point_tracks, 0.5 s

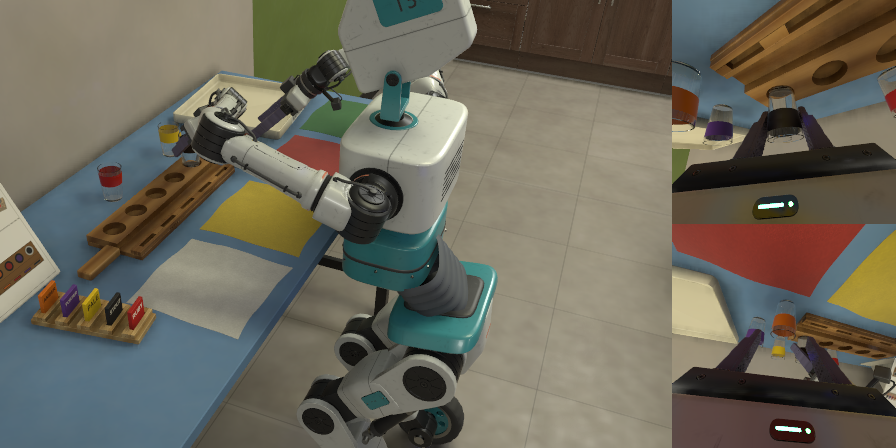R -197 -253 1909, -73 50 47, -16 54 -83, 84. L -382 -196 1894, -54 30 78, -69 37 -62, 53. Base. Camera 961, 4 -83 -55
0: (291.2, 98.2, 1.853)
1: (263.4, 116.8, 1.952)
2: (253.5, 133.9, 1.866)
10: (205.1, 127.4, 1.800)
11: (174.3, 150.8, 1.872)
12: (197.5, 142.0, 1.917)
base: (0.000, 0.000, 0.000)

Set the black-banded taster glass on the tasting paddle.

0: (291.1, 98.0, 1.853)
1: (263.4, 116.7, 1.952)
2: (253.5, 133.8, 1.866)
10: (205.3, 131.8, 1.807)
11: (176.3, 154.4, 1.881)
12: (196.3, 146.7, 1.921)
